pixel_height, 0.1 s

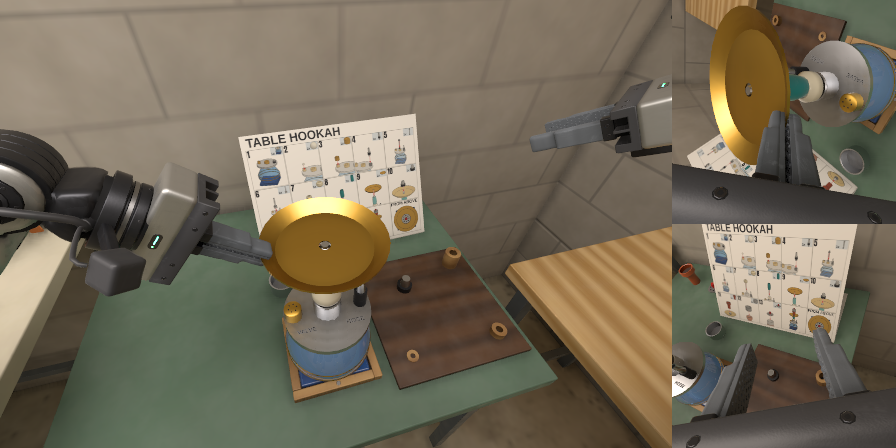R 288 189 378, -59 57 58, 70 1 71, 50. L -90 262 232, 73 65 24, -62 76 -19, 2. Base. Head 0 43. Camera 559, 0 68 73, 100 0 0

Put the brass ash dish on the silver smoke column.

R549134369 L258255291500500500498 B500500500 E499500
